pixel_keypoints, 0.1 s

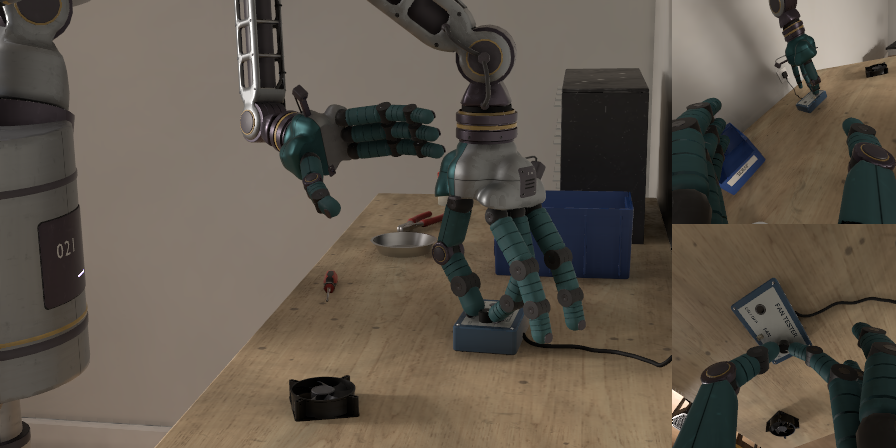R 213 110 1588, 3 97 22, 68 14 -72, 15, tips 0 -23 231, 37 125 232, 0 20 234, -37 125 232. L 74 -96 1927, 61 29 -73, -73 56 -39, 202, tips 0 120 232, 37 -117 234, 0 -117 234, -37 -117 234. Camera 542, -3 -97 -23

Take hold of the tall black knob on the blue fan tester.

R649491501642613495656615507t500513495m500479491 L499390500495468500587365500
